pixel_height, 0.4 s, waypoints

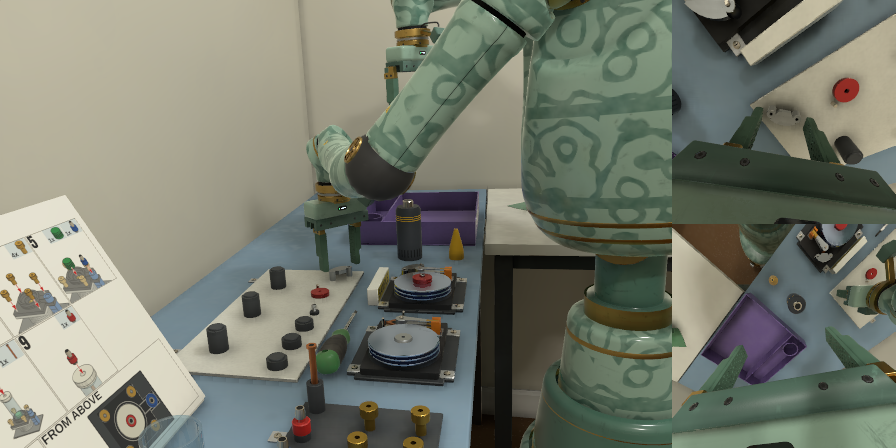R 153 85 1188, -1 100 -3, -75 -2 -66, 110. L -17 346 1042, 0 100 0, -86 0 -51, 57. Base. Camera 380, -2 25 97, 100 7 0

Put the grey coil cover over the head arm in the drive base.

R414108295 L340267019500500501500 B500500500
